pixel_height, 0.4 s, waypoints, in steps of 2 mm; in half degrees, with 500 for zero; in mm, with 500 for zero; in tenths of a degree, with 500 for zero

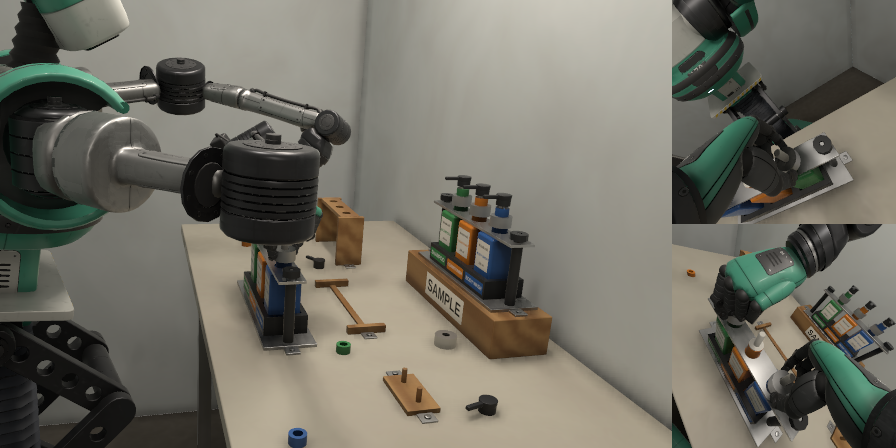R -66 346 1062, -8 99 9, 69 -1 73, 19, tips 16 24 124, 15 71 126, 6 44 63, -10 43 56, -22 42 51. L -108 346 1211, -4 99 11, 95 0 31, 21, tips 14 -22 124, 15 -71 125, 7 -45 65, -10 -42 57, -21 -41 52. Base. Camera 1293, 2 27 96, 100 -6 0

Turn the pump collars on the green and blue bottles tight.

R284249473499489499505t500497500i500503500m500500500r500500500l500500500 L268224473500488500504t500503500i500497500m500500500r500500500l500500500
